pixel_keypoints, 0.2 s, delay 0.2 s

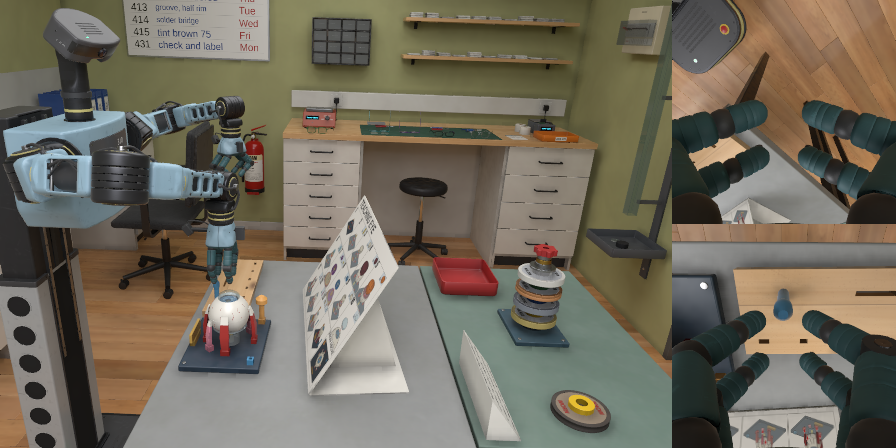R -269 120 1244, -3 94 34, 0 -34 94, 25, tips 19 -21 131, 19 21 131, -19 20 131, -19 -20 131. L -324 -141 1625, -3 94 35, 66 -24 71, 20, tips 19 18 109, 19 -18 109, -19 -18 109, -19 18 109. Base. Camera 638, 3 -94 -34

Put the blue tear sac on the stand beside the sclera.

R385516506387590509389580504t500500500i500499500m500500500r500500500 L395375500403430502390433498t500499500i500500500m500500500r500499500 B500500500
